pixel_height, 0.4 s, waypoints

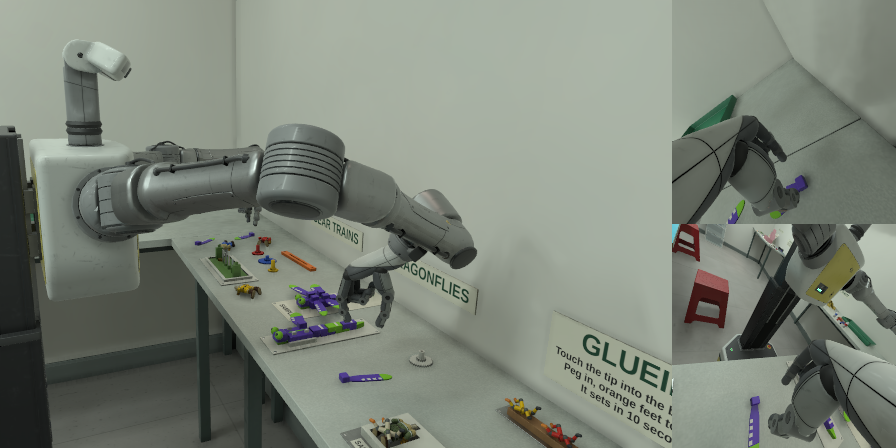R 67 411 919, 0 100 0, -94 0 33, 28, tips 14 20 134, 16 81 135, 7 47 80, -11 44 71. L -294 484 1920, 0 100 0, 60 0 -80, 26, tips 14 -22 134, 17 -80 136, 6 -47 81, -11 -44 71. Base. Camera 545, 1 25 97, 100 -4 0

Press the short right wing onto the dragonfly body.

R362317133500500500501t500500500i499500500m500500500r500500499 L251220057t499500500i500501500m500500500r500500499 B500500500
